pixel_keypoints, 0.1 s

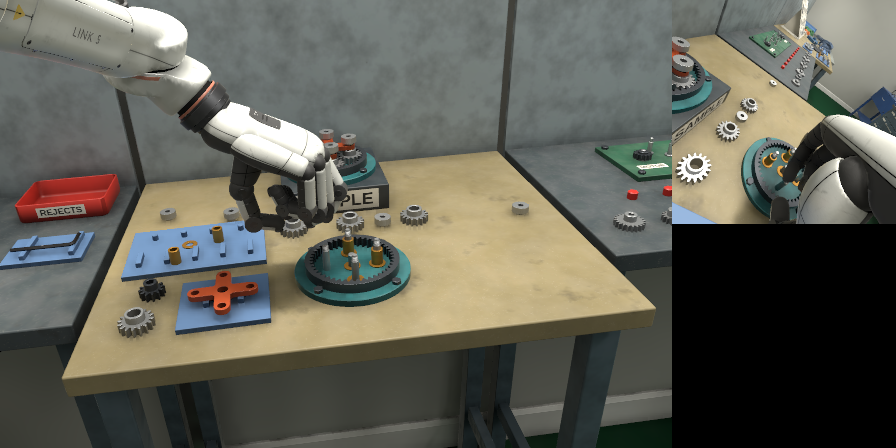R -55 10 782, 10 88 47, 99 -12 1, 10, tips 25 44 155, 25 90 156, 9 62 105, -14 58 94, -30 55 85. Base. Camera 1289, -6 -88 -47

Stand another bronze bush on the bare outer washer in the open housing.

R417381536417504533442500534t500500500i500500500m500500500r500500500l500500500 B500500500
